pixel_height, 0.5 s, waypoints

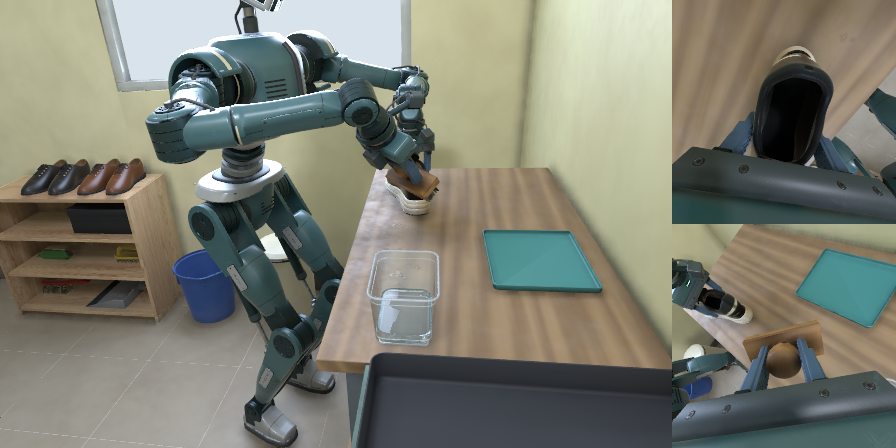R 118 319 913, 44 77 47, 58 15 -80, 37. L 168 443 1233, 0 100 1, -100 0 -9, 70. Base. Camera 517, -3 42 91, 100 7 0

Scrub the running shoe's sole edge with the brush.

R405188198490538516463 L410176074500500501491 B500500500
